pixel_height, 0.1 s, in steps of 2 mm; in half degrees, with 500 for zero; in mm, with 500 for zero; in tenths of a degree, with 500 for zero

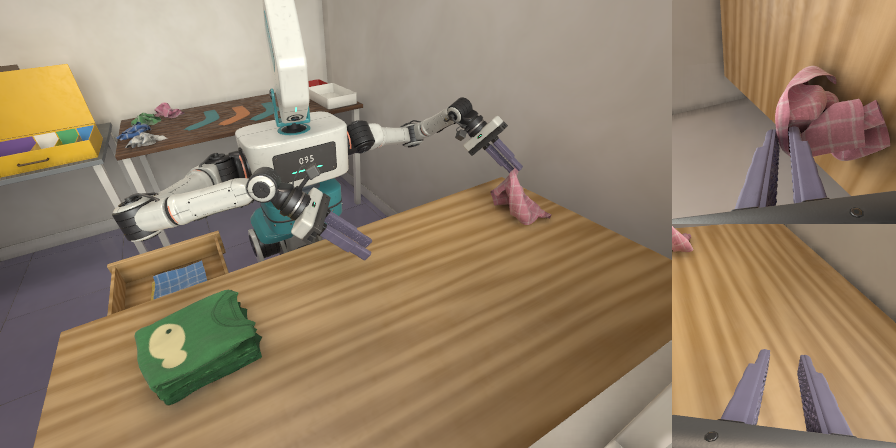R 36 479 566, 78 61 -10, -13 0 -99, 33. L 543 504 950, 62 60 -50, -47 80 37, 13. Base. Camera 1450, -3 59 81, 100 6 0

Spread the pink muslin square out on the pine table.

L515164480500501499494 B500500500
